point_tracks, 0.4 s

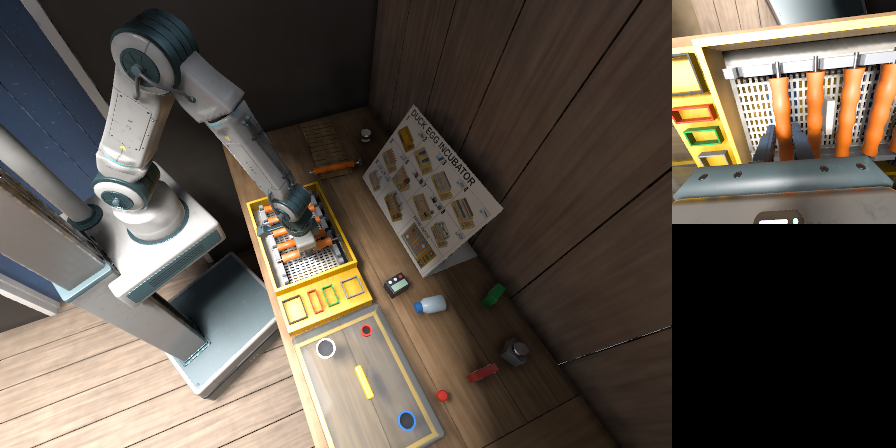R -81 69 907, 8 53 85, -37 -78 51, 22. Base. Camera 881, 0 -55 -83
0: (298.3, 225.4, 0.806)
1: (308.2, 254.0, 0.896)
2: (303.3, 241.6, 0.918)
base: (0.000, 0.000, 0.000)

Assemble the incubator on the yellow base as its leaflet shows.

0: (299.6, 226.4, 0.812)
1: (306.8, 254.2, 0.905)
2: (302.9, 244.4, 0.922)
